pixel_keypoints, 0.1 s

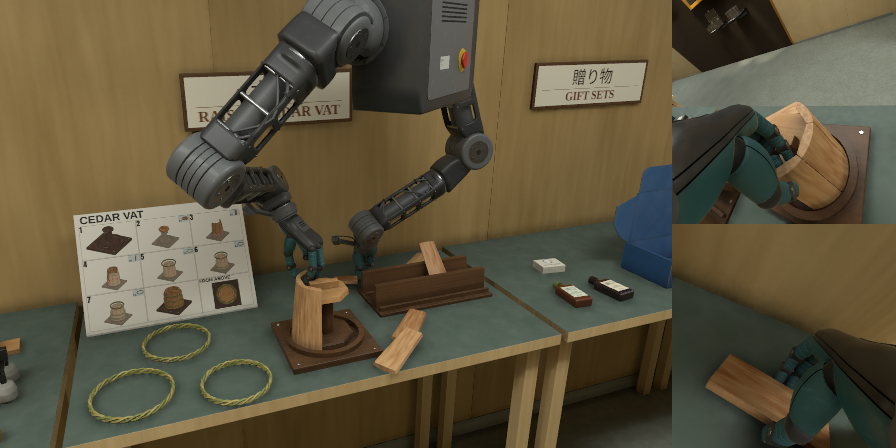R 72 155 1590, 1 93 36, 5 -36 93, 47, tips 15 8 124, 24 70 125, 6 71 125, -10 42 57. L -80 118 1257, -6 93 36, -90 -21 39, 22, tips 15 -28 124, 24 -65 125, 6 -65 125, -10 -40 66. Base. Camera 692, -1 -94 -33

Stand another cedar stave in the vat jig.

R524519499523581504524569495t502515499i499495499m500494498r500501499 L467496496456564497475572495t500500500i500499500m500498500r500500500 B500500500
